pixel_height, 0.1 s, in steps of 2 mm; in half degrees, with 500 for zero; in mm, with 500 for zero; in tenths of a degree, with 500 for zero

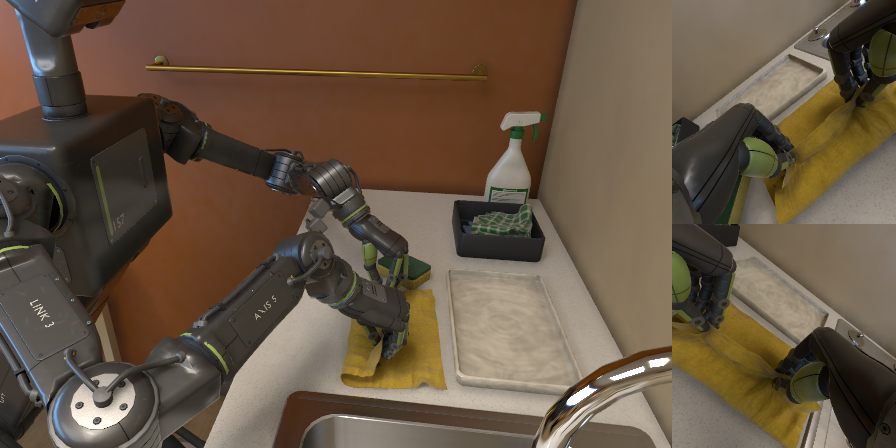R 76 525 624, 7 98 18, 99 -8 7, 0, tips 15 39 125, 20 52 126, 4 49 126, -13 47 122, -27 49 110. L 91 524 752, 4 98 -20, -93 11 34, 0, tips 15 -40 125, 20 -51 126, 4 -48 126, -13 -47 122, -28 -49 110. Base. Camera 1483, 0 46 89, 100 0 0

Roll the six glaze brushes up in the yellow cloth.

R383339477500500504501t502519493i500487495m501494497r500501500l500500500 L386292477501500504500t502480492i499512495m501506497r500500500l500499500 B500500500
